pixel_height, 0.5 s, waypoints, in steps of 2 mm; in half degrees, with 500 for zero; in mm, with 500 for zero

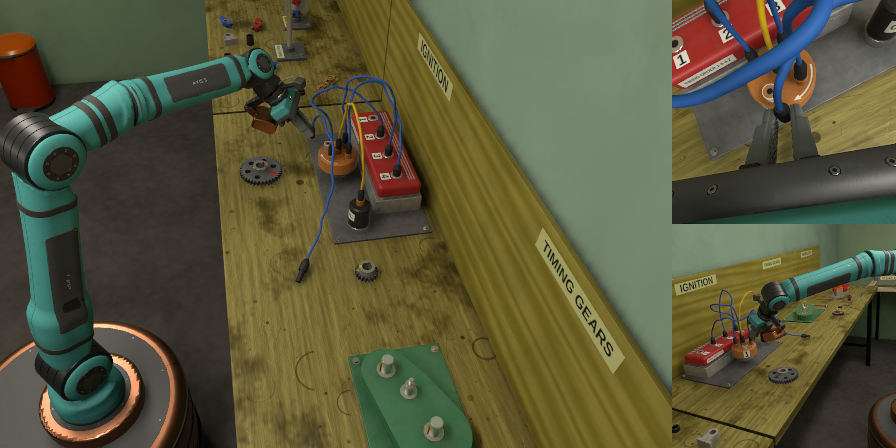R -43 898 1251, 63 78 -6, -9 0 -100, 15. Camera 1884, 2 71 71, 100 -3 0

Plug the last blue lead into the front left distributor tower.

R325127493500492494485
